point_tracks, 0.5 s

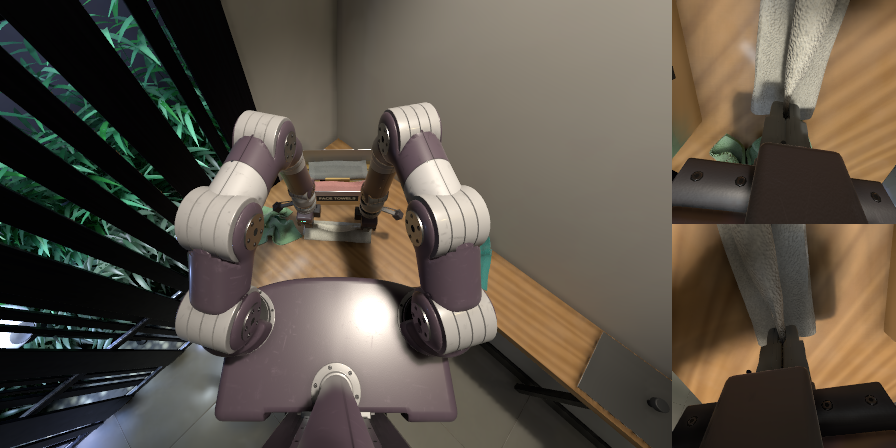R 106 11 889, 0 45 90, 7 -89 44, 6. L -95 -1 895, 0 45 89, -8 89 -45, 5. Base. Head 0 63. Camera 1657, 0 -45 -89
0: (368.9, 209.4, 0.781)
1: (364.6, 229.3, 0.883)
2: (364.8, 222.8, 0.894)
10: (304.7, 205.4, 0.788)
11: (308.0, 225.7, 0.889)
12: (308.9, 219.6, 0.900)
base: (0.000, 0.000, 0.000)
head: (0.003, 1.098)

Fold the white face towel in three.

0: (368.1, 207.1, 0.814)
1: (364.1, 226.6, 0.916)
2: (364.3, 220.1, 0.928)
10: (306.6, 203.0, 0.821)
11: (309.7, 222.3, 0.923)
12: (310.4, 217.3, 0.932)
